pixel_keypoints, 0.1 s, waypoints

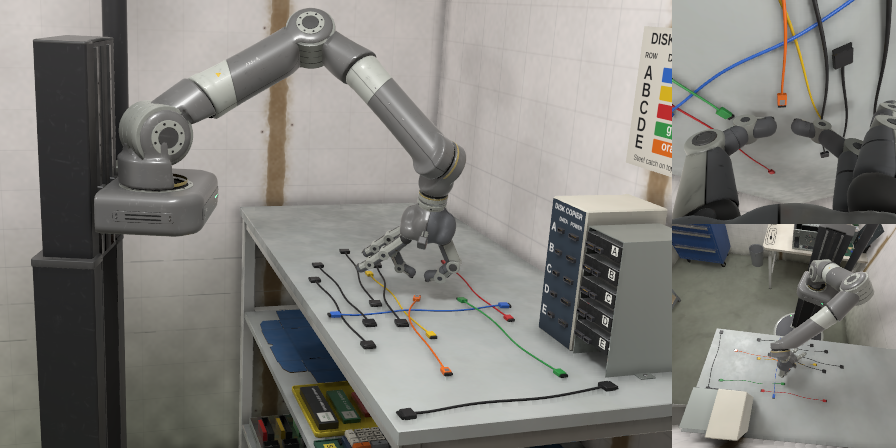R 178 112 1792, -9 86 50, -95 -22 21, 17, tips 0 -21 158, 30 122 160, 0 19 160, -30 124 157. Base. Camera 613, 5 -97 -26

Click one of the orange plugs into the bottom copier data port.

R586520485590584498570577498t500500500i500504496m500500500r500500500
